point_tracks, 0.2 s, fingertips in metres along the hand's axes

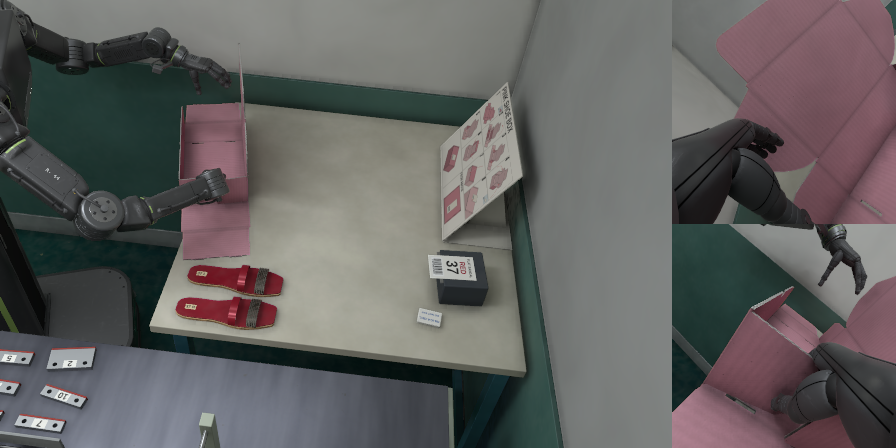R -360 -85 1761, -18 54 82, -8 -84 54, 0, tips 12 37 104, 18 44 106, 3 47 105, -11 39 102, -23 41 92. L -370 -407 1881, 37 71 60, -91 14 40, 81, tips 13 11 103, 18 -89 104, 3 -90 105, -11 -90 102, -24 -88 86. Base. Camera 2045, 6 -70 -71
0: (207.5, 166.4, 1.662)
1: (206.7, 195.7, 1.755)
2: (206.9, 190.0, 1.766)
3 thumb: (0.012, 0.037, 0.104)
4 index: (0.018, 0.044, 0.106)
5 middle: (0.003, 0.047, 0.105)
6 ring: (-0.011, 0.039, 0.102)
7 little: (-0.023, 0.041, 0.092)
10: (191.4, 52.6, 1.809)
11: (197.8, 91.2, 1.901)
12: (225.7, 83.8, 1.861)
13 thumb: (0.013, 0.011, 0.103)
14 index: (0.018, -0.089, 0.104)
15 middle: (0.003, -0.090, 0.105)
16 ring: (-0.011, -0.090, 0.102)
17 little: (-0.024, -0.088, 0.086)
base: (0.000, 0.000, 0.000)

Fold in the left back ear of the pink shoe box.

0: (208.4, 169.4, 1.670)
1: (207.1, 198.6, 1.762)
2: (207.4, 192.8, 1.773)
3 thumb: (0.019, 0.076, 0.075)
4 index: (0.016, 0.019, 0.092)
5 middle: (0.004, 0.033, 0.098)
10: (200.1, 56.3, 1.879)
11: (205.8, 93.4, 1.970)
12: (232.1, 87.4, 1.926)
14 index: (0.018, -0.089, 0.105)
15 middle: (0.003, -0.090, 0.106)
